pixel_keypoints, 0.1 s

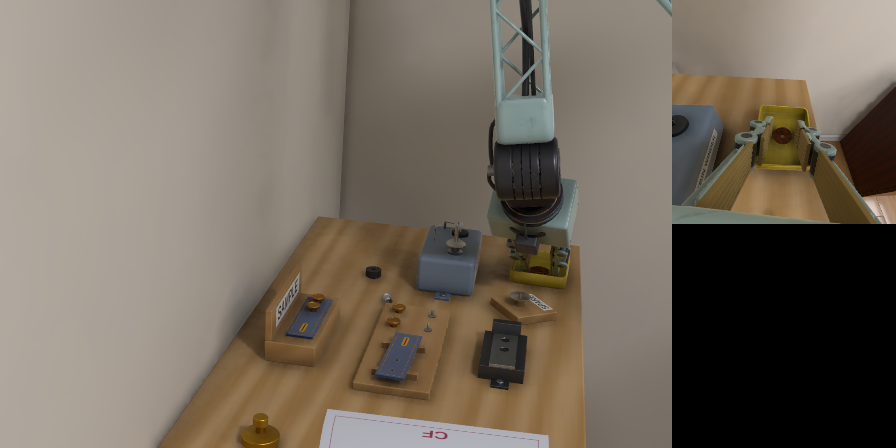R 338 55 1721, 23 38 89, 94 16 -31, 37. Camera 1507, 5 -94 -34

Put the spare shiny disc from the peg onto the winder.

R698499497
